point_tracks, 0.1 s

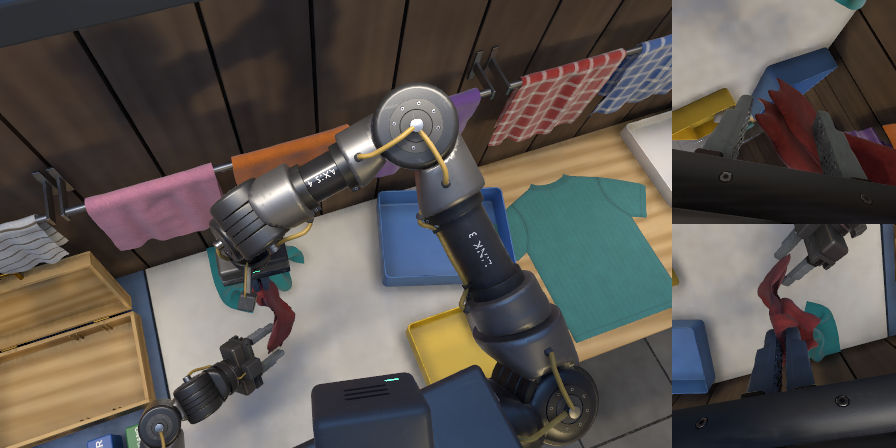R -136 108 898, -1 49 87, -97 22 -14, 6. L -138 261 1110, 61 -36 70, -24 -93 -27, 56. Camera 1284, 0 -42 -91
0: (250.4, 253.6, 0.794)
1: (266.7, 281.2, 0.900)
2: (252.4, 284.6, 0.896)
10: (231.9, 370.9, 1.026)
11: (268.2, 325.2, 1.100)
12: (277.5, 355.0, 1.121)

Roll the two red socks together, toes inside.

0: (250.4, 253.6, 0.794)
1: (267.0, 281.2, 0.900)
2: (252.1, 284.7, 0.896)
10: (231.9, 371.0, 1.026)
11: (268.2, 325.3, 1.100)
12: (277.4, 355.1, 1.120)
